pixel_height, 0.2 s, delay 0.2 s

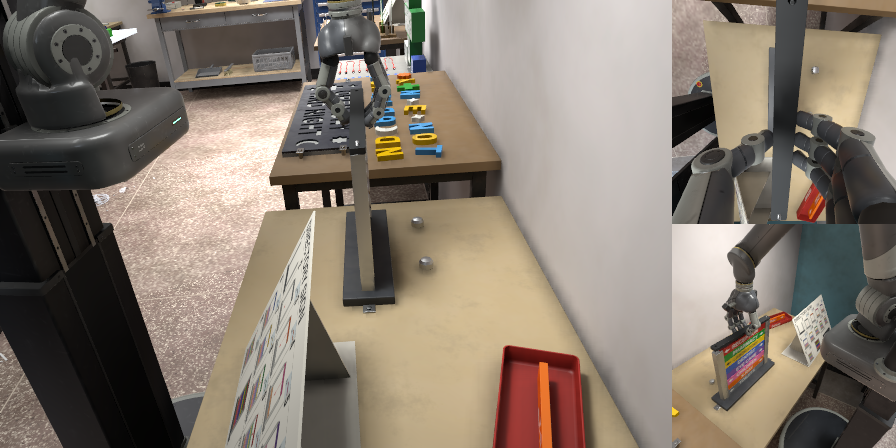R 13 298 979, 4 100 1, 100 -4 -4, 23, tips 0 -25 175, 30 22 178, 0 22 177, -30 22 178. Base. Camera 623, -5 48 88, 100 9 0

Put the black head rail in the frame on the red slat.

R355111326500500500485t500513495i500492497m500495499r500492497 B500500500
